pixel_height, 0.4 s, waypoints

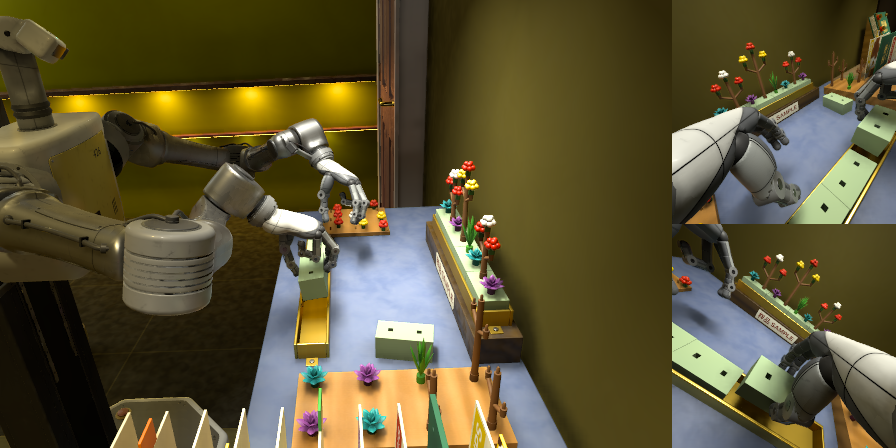R -73 490 855, 14 99 1, 99 -14 2, 46, tips 13 19 134, 26 81 136, 7 81 135, -11 46 60. L -13 474 1059, -9 91 -41, -92 9 39, 62, tips 12 -12 134, 25 -89 136, 7 -90 135, -11 -44 71. Base. Camera 586, -2 42 91, 100 5 0

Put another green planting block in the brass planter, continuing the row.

R310272080499502500485t501518497i499492499m500491498r500499501 L339217112500500500501t500500500r500500500 B500500500
